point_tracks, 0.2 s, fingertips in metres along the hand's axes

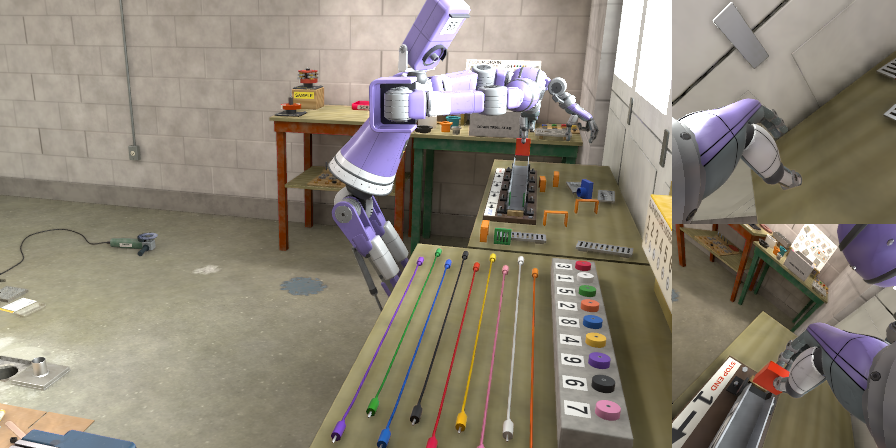R 727 -327 2523, 0 95 31, 27 -30 92, 10, tips 15 34 124, 24 59 125, 7 59 125, -10 43 56. L 957 -336 2559, 0 95 31, -93 -11 35, 67, tips 15 -6 124, 24 -88 126, 6 -88 126, -10 -40 66. Base. Camera 1499, 0 -95 -31
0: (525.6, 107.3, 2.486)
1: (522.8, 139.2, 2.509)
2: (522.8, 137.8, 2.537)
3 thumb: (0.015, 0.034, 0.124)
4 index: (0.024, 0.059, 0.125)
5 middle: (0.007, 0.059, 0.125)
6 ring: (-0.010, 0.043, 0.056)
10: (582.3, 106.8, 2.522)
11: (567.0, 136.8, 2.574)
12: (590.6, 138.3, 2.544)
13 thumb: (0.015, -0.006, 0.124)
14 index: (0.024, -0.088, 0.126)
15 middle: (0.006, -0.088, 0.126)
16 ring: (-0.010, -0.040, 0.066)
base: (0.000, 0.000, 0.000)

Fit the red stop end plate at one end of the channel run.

0: (525.0, 113.4, 2.493)
1: (522.3, 144.9, 2.521)
2: (522.3, 143.9, 2.539)
3 thumb: (0.016, 0.051, 0.118)
4 index: (0.022, 0.050, 0.122)
5 middle: (0.006, 0.049, 0.120)
10: (582.3, 106.7, 2.522)
11: (566.9, 136.8, 2.574)
12: (590.6, 138.3, 2.543)
